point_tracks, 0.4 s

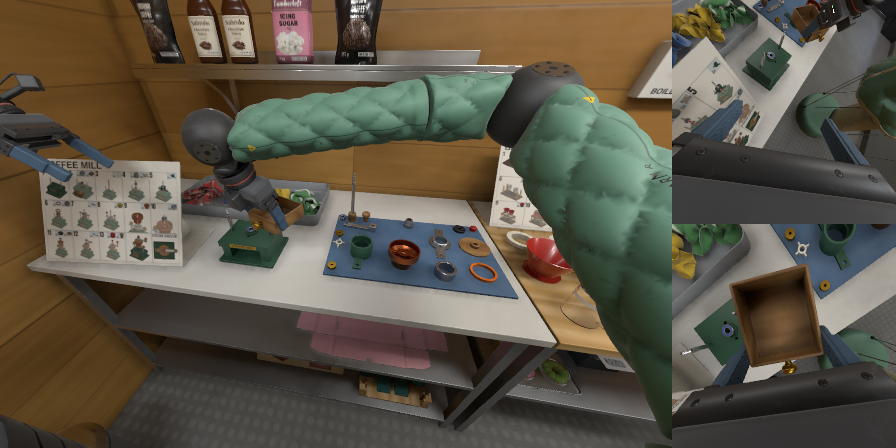R -162 -14 527, 18 60 78, 84 31 -44, 88. L -523 -119 468, 69 57 45, 21 43 -88, 110. Camera 487, 0 -82 -58
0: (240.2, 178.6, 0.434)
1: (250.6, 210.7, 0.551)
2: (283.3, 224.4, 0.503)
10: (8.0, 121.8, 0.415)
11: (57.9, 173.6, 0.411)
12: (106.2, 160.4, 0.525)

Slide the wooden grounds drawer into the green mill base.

0: (204.7, 206.9, 0.427)
1: (217.5, 235.7, 0.536)
2: (251.8, 244.4, 0.511)
10: (7.9, 121.8, 0.415)
11: (57.9, 173.6, 0.411)
12: (106.1, 160.5, 0.525)
